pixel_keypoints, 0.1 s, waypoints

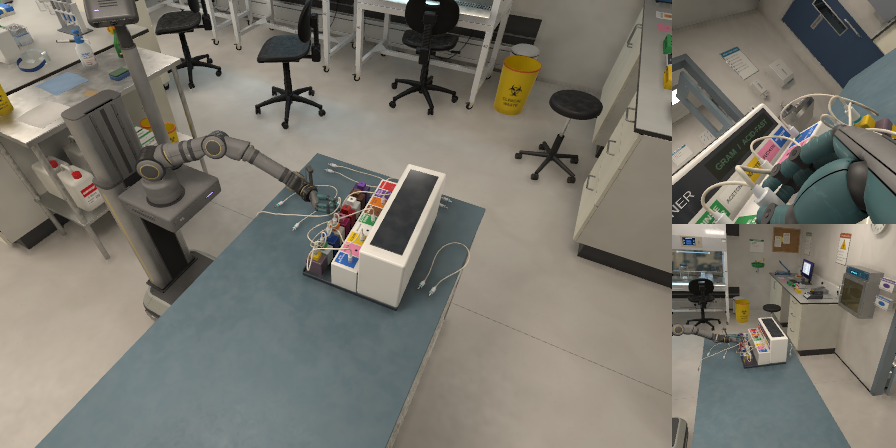R 5 -66 1401, 97 15 -19, -24 69 -69, 8, tips 12 27 105, 21 48 106, 6 48 106. Base. Camera 1977, -1 -69 -72

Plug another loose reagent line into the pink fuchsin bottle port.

R470467504503471502502476507t502519493i498491497m499491496 B500500500
